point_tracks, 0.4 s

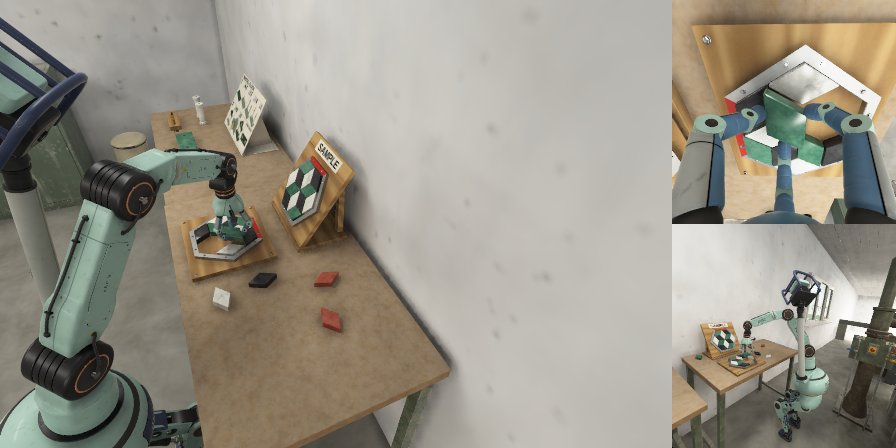R -334 23 1210, -2 76 65, -99 -8 7, 48, tips 0 -31 146, 30 17 147, -27 16 147. Base. Camera 871, 3 -77 -63
0: (226.5, 200.6, 1.132)
1: (243.1, 230.8, 1.208)
2: (222.7, 229.1, 1.212)
3: (0.000, -0.031, 0.146)
4: (0.030, 0.017, 0.147)
5: (-0.027, 0.016, 0.147)
base: (0.000, 0.000, 0.000)

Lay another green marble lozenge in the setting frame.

0: (227.0, 200.0, 1.139)
1: (240.8, 230.1, 1.215)
2: (224.7, 228.8, 1.217)
3: (0.000, -0.021, 0.143)
4: (0.014, 0.009, 0.141)
5: (-0.011, 0.011, 0.142)
